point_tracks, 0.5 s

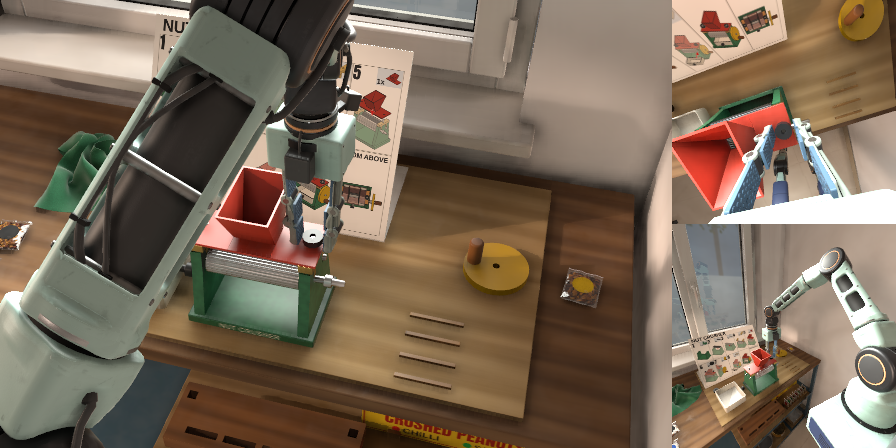R -30 10 1092, -1 72 69, 95 23 -23, 34. Base. Camera 948, 0 -72 -70
0: (310.9, 161.0, 1.009)
1: (293.3, 225.8, 1.098)
2: (331.4, 235.1, 1.086)
base: (0.000, 0.000, 0.000)

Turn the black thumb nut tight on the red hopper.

0: (310.2, 160.7, 1.009)
1: (297.2, 226.8, 1.097)
2: (326.8, 233.8, 1.088)
